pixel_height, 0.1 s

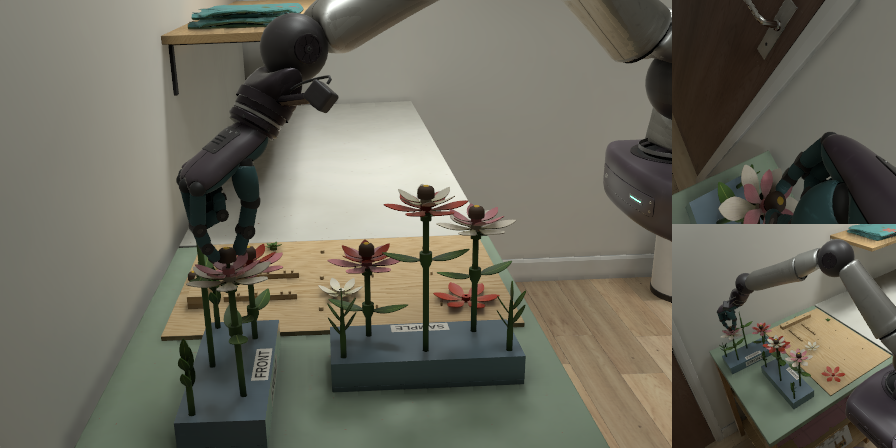R -136 302 785, 1 100 0, -84 1 -54, 8, tips 15 31 124, 16 62 125, 7 45 64, -10 41 58, -22 41 52. Base. Camera 532, -1 33 94, 100 4 0

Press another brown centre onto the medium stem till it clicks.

R225253224500500500492t501506498i501494498m500500500r500500500l501499500
